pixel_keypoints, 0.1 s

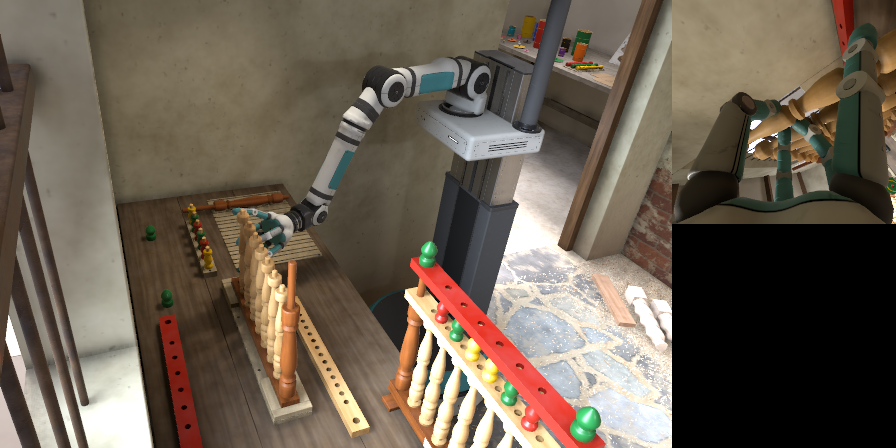R -235 55 1418, -67 37 -64, 74 38 -55, 21, tips 0 -20 146, 99 -32 141, 10 15 145, -11 15 145, -90 -29 145. Base. Camera 1004, 7 -85 -52

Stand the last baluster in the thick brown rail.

R443506502407528499413535505t500527482i502500499m508481493r493480492l500500499 B500500500
